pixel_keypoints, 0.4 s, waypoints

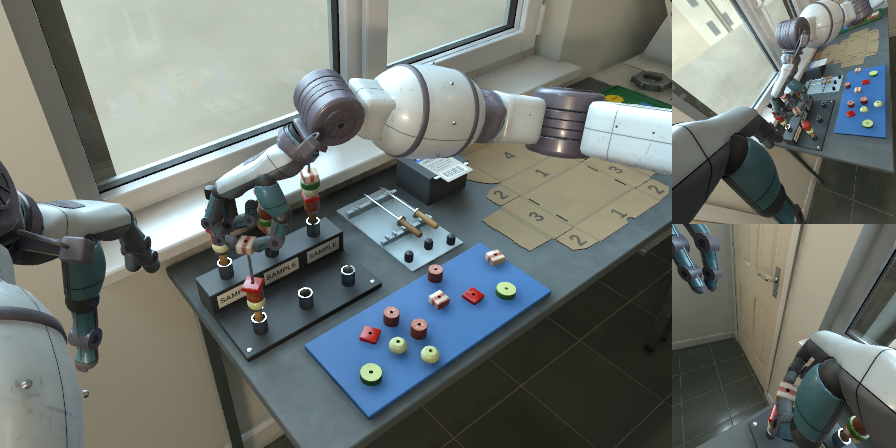R -137 39 886, -4 94 33, -97 -11 19, 10, tips 25 36 133, 27 78 135, 9 55 79. L -242 87 639, 3 78 62, -15 62 -77, 119, tips 22 14 152, 30 -130 154, 6 -130 154. Base. Camera 1576, -3 -78 -62

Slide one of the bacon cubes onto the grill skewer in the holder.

R413460532419569532408567529t501503499i501494498m500500500 L249488500 B500500500
